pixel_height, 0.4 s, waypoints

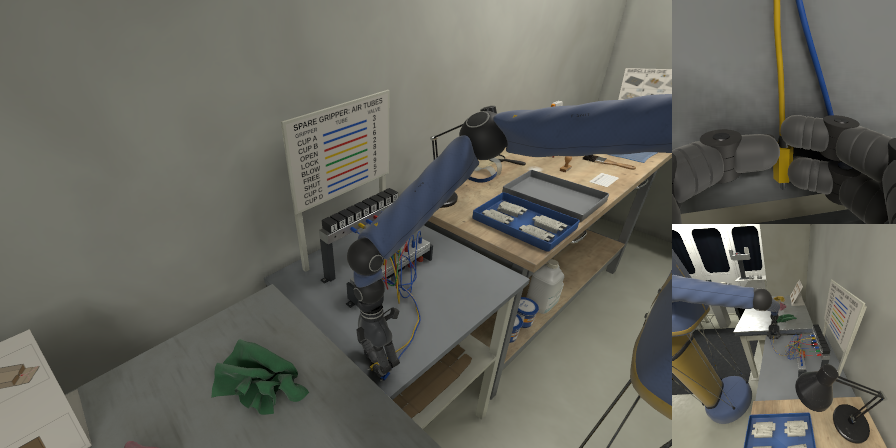R 53 935 707, 6 99 -11, 51 -12 -85, 3, tips 0 -15 158, 15 7 160, -15 14 160. Base. Camera 941, -4 54 84, 100 7 0

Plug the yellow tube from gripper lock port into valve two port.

R378355038500500500497t500503498i500496498m500496498 B500500500
